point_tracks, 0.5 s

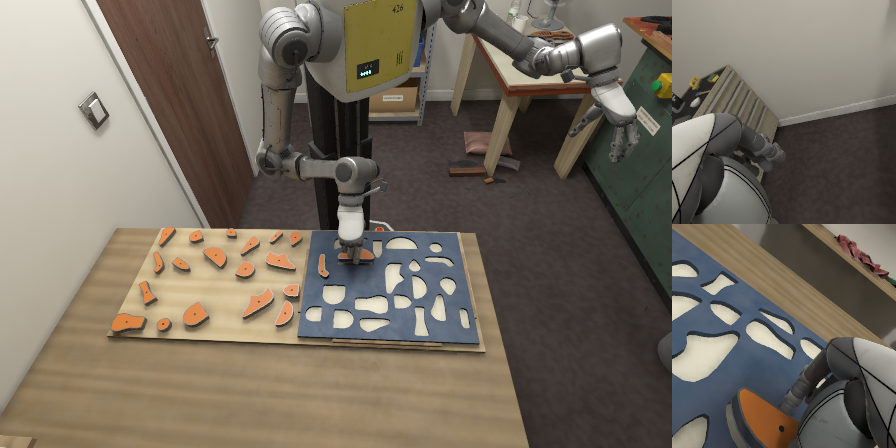R 57 81 984, 6 65 75, -10 76 -65, 21, tips 14 25 134, 17 76 135, 7 48 68, -11 47 60. L 653 -200 887, 5 65 76, -51 -63 58, 104, tips 9 10 133, 25 -112 135, 6 -113 135, -11 -113 131. Base. Camera 1737, -6 -65 -75
0: (354.6, 224.0, 0.894)
1: (355.6, 246.1, 0.997)
2: (354.7, 257.7, 0.971)
3: (0.014, 0.025, 0.134)
4: (0.017, 0.076, 0.135)
5: (0.007, 0.048, 0.068)
6: (-0.011, 0.047, 0.060)
10: (618.7, 101.0, 0.796)
11: (570.2, 132.6, 0.923)
12: (616.0, 157.0, 0.851)
13: (0.009, 0.010, 0.133)
14: (0.025, -0.112, 0.135)
15: (0.006, -0.113, 0.135)
16: (-0.011, -0.113, 0.131)
base: (0.000, 0.000, 0.000)

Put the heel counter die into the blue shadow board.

0: (353.8, 225.5, 0.899)
1: (354.7, 249.4, 0.998)
2: (354.0, 256.7, 0.982)
3: (0.015, 0.037, 0.131)
4: (0.018, 0.064, 0.133)
6: (-0.011, 0.046, 0.060)
10: (618.6, 101.0, 0.797)
11: (570.1, 132.6, 0.923)
12: (616.0, 157.0, 0.851)
